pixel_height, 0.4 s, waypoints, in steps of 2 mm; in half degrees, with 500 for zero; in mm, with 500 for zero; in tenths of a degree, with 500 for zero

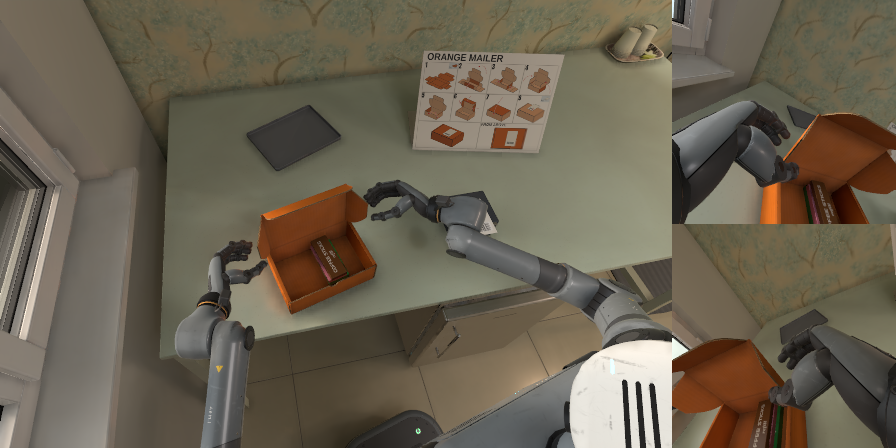R 105 766 555, -90 40 -19, -20 1 98, 40, tips 17 19 123, 26 75 125, 6 74 125, -15 75 121. L -173 768 415, 67 40 63, 68 1 -73, 39, tips 17 -19 123, 26 -74 124, 6 -74 125, -15 -74 121. Base. Camera 1938, 1 84 55, 100 -2 0

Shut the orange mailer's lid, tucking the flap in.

R372198587499475503500t500500500i500500500m500500500r500500500 L246249587502526496501t500500500i500500500m500499500r500500500
